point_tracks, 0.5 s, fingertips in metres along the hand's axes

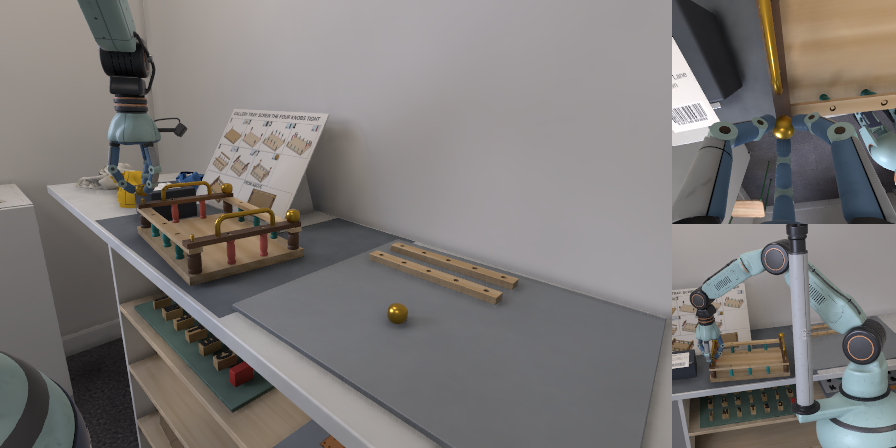R -412 -81 809, -3 95 30, 5 30 -95, 21, tips 0 -19 146, 16 9 146, -16 8 146. Base. Camera 284, 3 -95 -30
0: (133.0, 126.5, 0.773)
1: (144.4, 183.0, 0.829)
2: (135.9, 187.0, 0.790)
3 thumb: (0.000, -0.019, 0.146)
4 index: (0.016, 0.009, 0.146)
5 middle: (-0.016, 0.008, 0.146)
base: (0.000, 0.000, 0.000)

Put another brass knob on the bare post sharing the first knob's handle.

0: (133.6, 133.3, 0.778)
1: (143.5, 189.7, 0.827)
2: (138.0, 192.4, 0.802)
3 thumb: (0.000, -0.009, 0.142)
4 index: (0.004, 0.002, 0.140)
5 middle: (-0.003, 0.000, 0.139)
